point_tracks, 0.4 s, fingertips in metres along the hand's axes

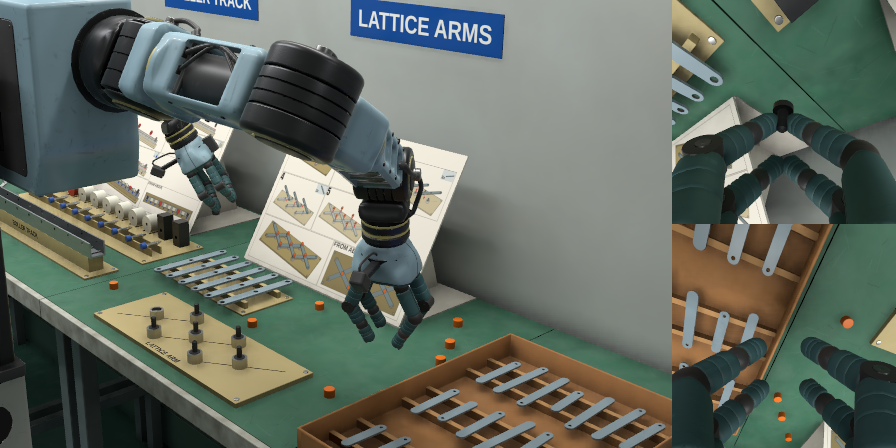R 69 136 1252, 5 89 44, -90 -15 41, 24, tips 18 -20 131, 19 20 131, -19 20 131, -19 -20 131. L -222 -48 1882, 50 82 30, -2 -33 94, 3, tips 19 8 131, 19 -11 132, -19 -7 130, -19 6 130. Base. Camera 662, 1 -95 -32
0: (385.1, 246.0, 1.199)
1: (403.3, 330.5, 1.243)
2: (372.2, 323.8, 1.261)
3 thumb: (0.018, -0.020, 0.131)
4 index: (0.019, 0.020, 0.131)
5 middle: (-0.019, 0.020, 0.131)
6 ring: (-0.019, -0.020, 0.131)
10: (188.7, 147.2, 1.846)
11: (222.4, 196.7, 1.893)
12: (221.3, 200.3, 1.871)
13 thumb: (0.019, 0.008, 0.131)
14 index: (0.019, -0.011, 0.132)
15 middle: (-0.019, -0.007, 0.130)
16 ring: (-0.019, 0.006, 0.130)
base: (0.000, 0.000, 0.000)

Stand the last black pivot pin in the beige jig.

0: (385.3, 246.0, 1.199)
1: (403.5, 330.5, 1.243)
2: (372.2, 323.8, 1.261)
3 thumb: (0.019, -0.020, 0.131)
10: (158.5, 157.9, 1.769)
11: (193.6, 212.0, 1.800)
12: (190.0, 215.2, 1.782)
13 thumb: (0.019, 0.003, 0.129)
14 index: (0.019, -0.003, 0.129)
15 middle: (-0.019, -0.002, 0.128)
16 ring: (-0.019, 0.002, 0.128)
